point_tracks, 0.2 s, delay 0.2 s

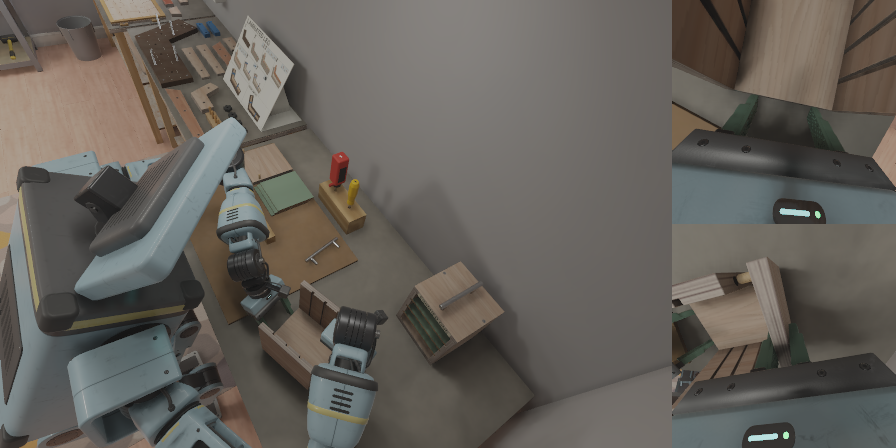R 16 312 800, -9 58 81, 78 55 -30, 15. L -156 265 947, 29 79 53, -62 58 -53, 70. Base. Camera 944, 11 -60 -79
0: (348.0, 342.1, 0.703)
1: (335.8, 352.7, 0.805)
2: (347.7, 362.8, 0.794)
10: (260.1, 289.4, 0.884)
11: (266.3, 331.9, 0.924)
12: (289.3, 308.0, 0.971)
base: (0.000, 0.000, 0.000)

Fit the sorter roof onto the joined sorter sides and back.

0: (346.5, 340.7, 0.703)
1: (336.9, 353.7, 0.803)
2: (343.7, 359.4, 0.797)
10: (260.3, 289.5, 0.883)
11: (266.5, 332.1, 0.923)
12: (289.5, 308.2, 0.971)
